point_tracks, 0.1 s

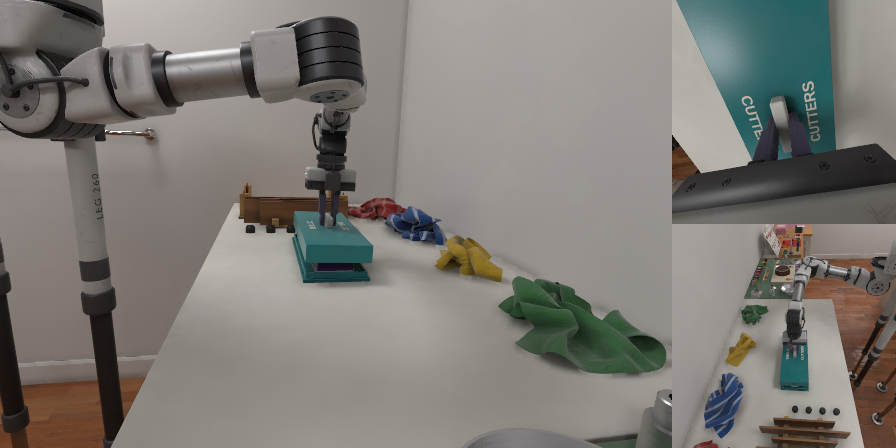R -20 -9 904, -7 97 21, 98 3 19, 15. Base. Camera 272, 4 -98 -21
0: (330.0, 167.8, 0.878)
1: (319.2, 218.9, 0.901)
2: (334.1, 219.3, 0.907)
base: (0.000, 0.000, 0.000)

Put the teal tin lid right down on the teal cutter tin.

0: (334.5, 174.0, 0.877)
1: (323.0, 224.5, 0.901)
2: (334.8, 225.3, 0.907)
